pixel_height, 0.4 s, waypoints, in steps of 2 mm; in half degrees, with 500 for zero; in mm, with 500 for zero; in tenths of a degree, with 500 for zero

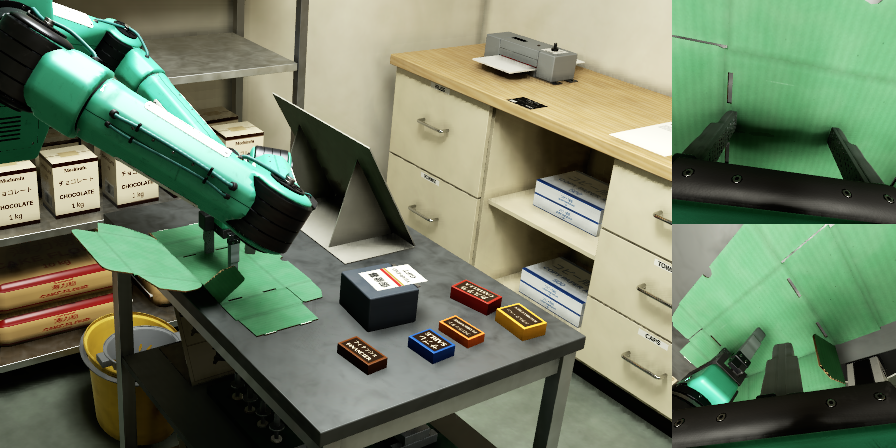R -120 817 1641, -17 94 29, 11 31 -94, 0. L -193 908 1764, 0 100 0, 55 0 -83, 100. Base. Camera 1763, 3 42 91, 100 -6 0

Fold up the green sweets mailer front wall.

R286237473476570506500 L219262420499500500501 B500500500
